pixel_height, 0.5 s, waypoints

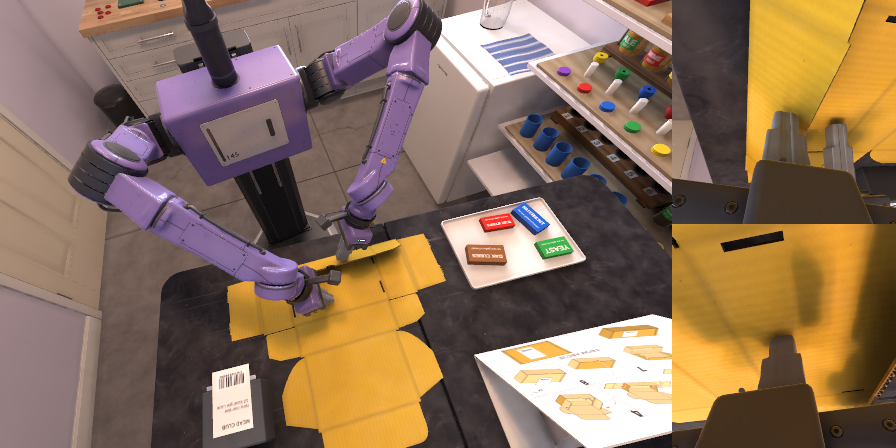R -76 741 233, 38 92 8, -26 2 97, 0. L -34 701 333, -32 91 -25, 26 -17 -95, 0. Base. Camera 760, -6 85 52, 100 7 0

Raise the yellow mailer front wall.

R326298007502499502500 L341253060501499496500 B500500500
